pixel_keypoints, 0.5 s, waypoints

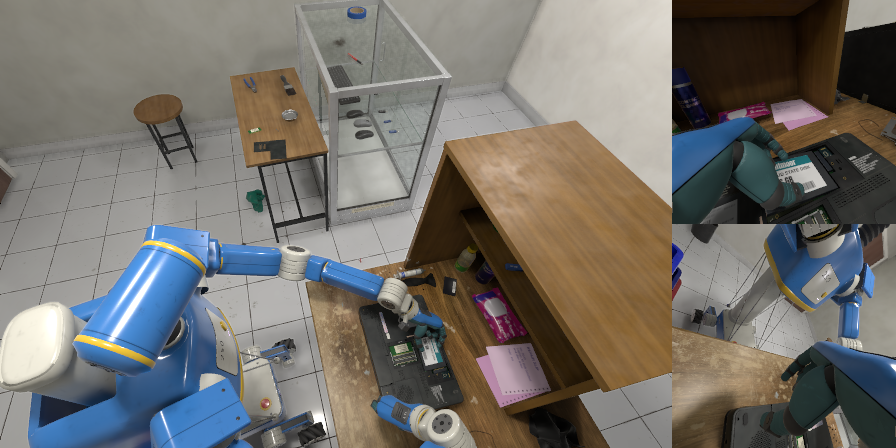R 136 472 827, 7 46 89, -89 -38 27, 34, tips 15 13 124, 15 81 126, 6 43 74. L 287 371 997, 11 94 33, -98 16 -13, 24, tips 15 -20 124, 15 -74 125, 6 -44 74. Base. Camera 1109, 1 -59 -80

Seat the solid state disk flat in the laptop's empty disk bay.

R557781500561784501544770499t500500500i500500500m500500500 L590635517583687515599682516t501501501i500500500m500500501 B500500500
